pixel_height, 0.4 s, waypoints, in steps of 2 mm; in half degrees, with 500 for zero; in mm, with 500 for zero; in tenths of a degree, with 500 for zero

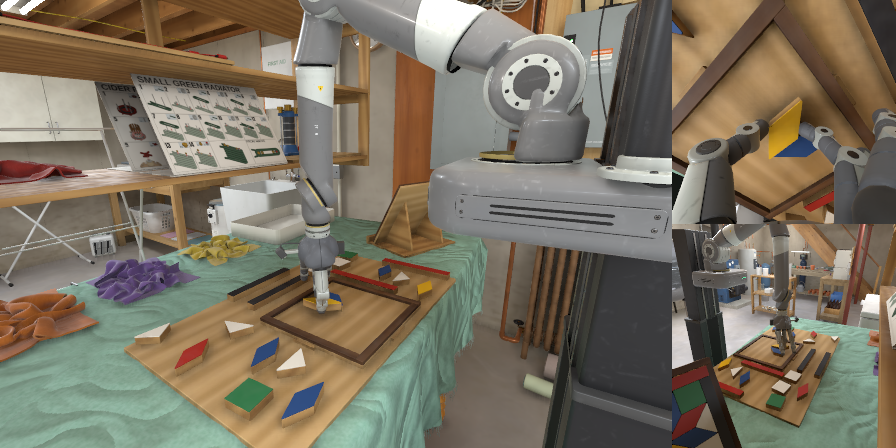R -48 411 790, 0 100 5, -17 -5 98, 39, tips 0 -32 176, 30 116 164, 0 30 178, -30 113 167. Base. Camera 1259, 0 26 97, 100 2 0

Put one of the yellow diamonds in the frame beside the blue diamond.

R319300420500500500485t500501499i500500500m500497500r500505495 B500500500
